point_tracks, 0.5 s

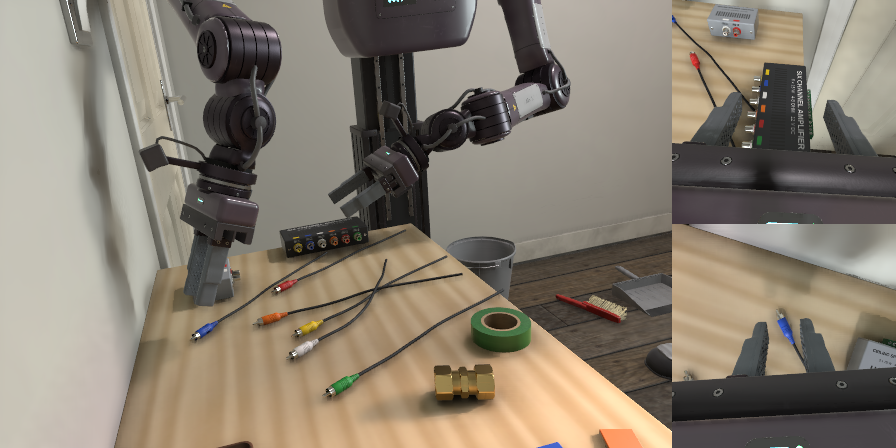R -163 80 630, -24 97 8, -57 -21 79, 29. L 11 -37 875, -82 57 -3, -24 -29 93, 77. Camera 317, -11 -94 -32
0: (221.6, 192.2, 0.620)
1: (206.6, 295.9, 0.610)
2: (191.6, 283.2, 0.649)
10: (400.5, 159.9, 0.878)
11: (334.8, 193.9, 0.920)
12: (349.3, 208.6, 0.830)

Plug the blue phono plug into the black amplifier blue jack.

0: (225.8, 206.3, 0.630)
1: (212.0, 308.9, 0.618)
2: (195.7, 296.2, 0.656)
10: (397.8, 168.4, 0.885)
11: (332.6, 202.0, 0.925)
12: (347.2, 216.9, 0.835)
